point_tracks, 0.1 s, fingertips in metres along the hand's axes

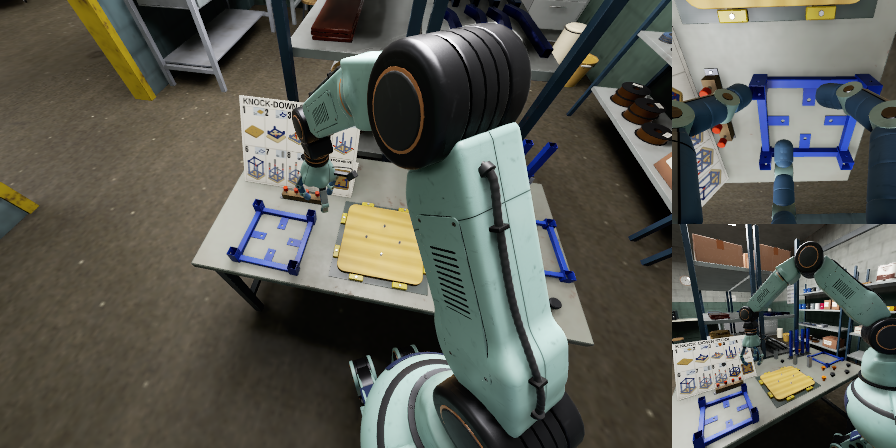R -46 -75 735, 0 55 83, -69 61 -40, 58, tips 0 -37 147, 32 18 147, -32 18 147. Base. Camera 783, 0 -55 -84
0: (316.8, 167.3, 0.635)
1: (328.6, 190.0, 0.750)
2: (309.7, 205.1, 0.719)
3 thumb: (0.000, -0.037, 0.147)
4 index: (0.032, 0.018, 0.147)
5 middle: (-0.032, 0.018, 0.147)
base: (0.000, 0.000, 0.000)

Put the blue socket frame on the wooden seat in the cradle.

0: (317.3, 167.2, 0.634)
1: (328.8, 190.0, 0.750)
2: (310.0, 205.0, 0.719)
3 thumb: (0.000, -0.037, 0.146)
4 index: (0.032, 0.018, 0.146)
5 middle: (-0.032, 0.018, 0.146)
base: (0.000, -0.001, 0.000)
